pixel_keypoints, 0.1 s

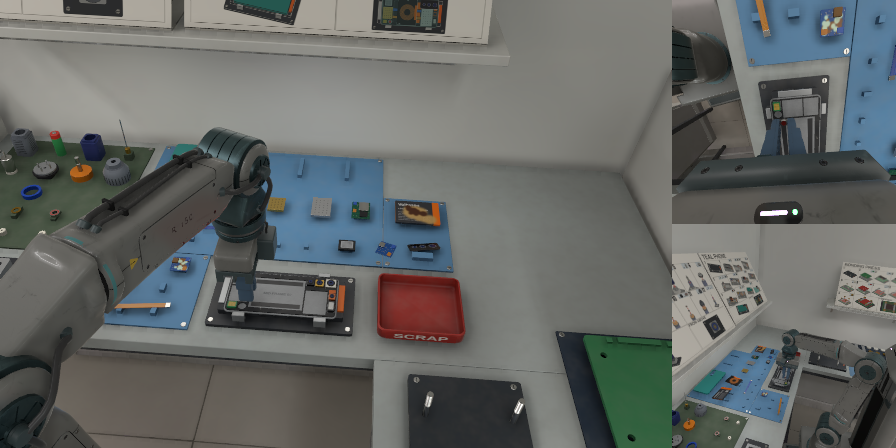R -127 92 812, -3 73 68, 7 -68 73, 10. Base. Camera 666, 3 -74 -67

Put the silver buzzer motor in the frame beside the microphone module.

R400513498406613500409593496 B500500500
